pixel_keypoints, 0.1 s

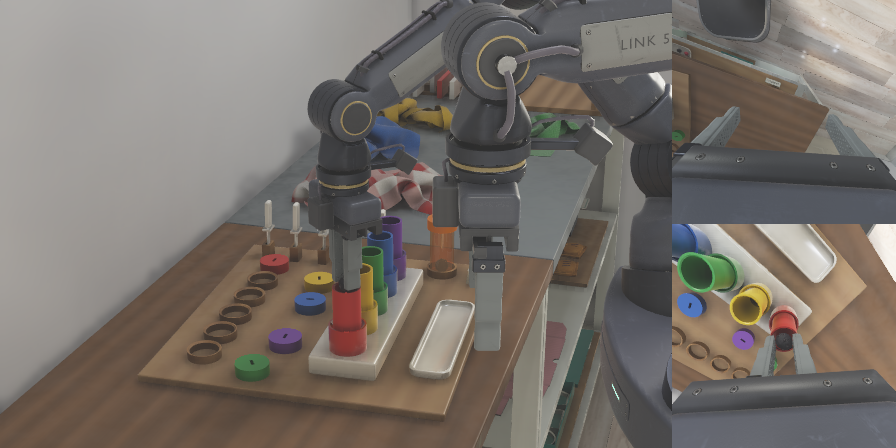R 13 67 1464, 3 93 37, 49 31 -82, 21. L 129 69 977, 3 93 38, -7 38 -92, 110. Base. Camera 758, -2 -93 -37

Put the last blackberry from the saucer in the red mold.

R507449501498566504519588497 L649423500649669500642570500 B500500500
